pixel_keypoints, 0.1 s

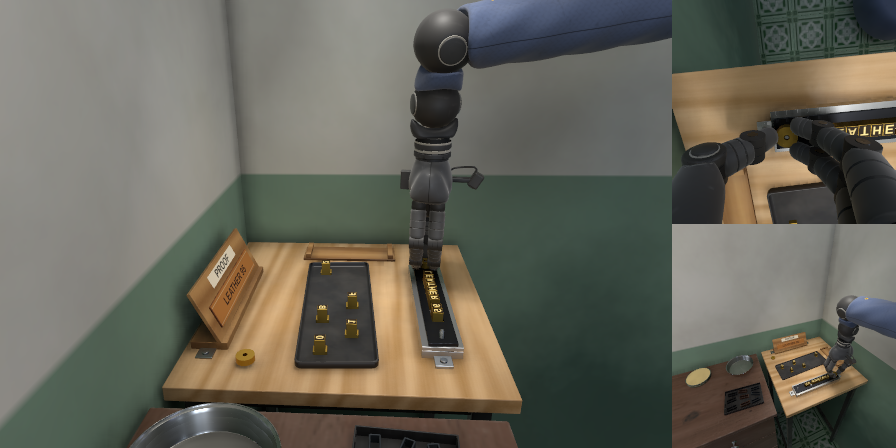R 160 55 846, 1 93 36, -22 36 -91, 13, tips 0 -18 176, 15 16 177, -15 18 178. Base. Camera 406, -1 -93 -36

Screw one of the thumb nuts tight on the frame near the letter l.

R592449499592542491586547508t500507498i500495498m500495498
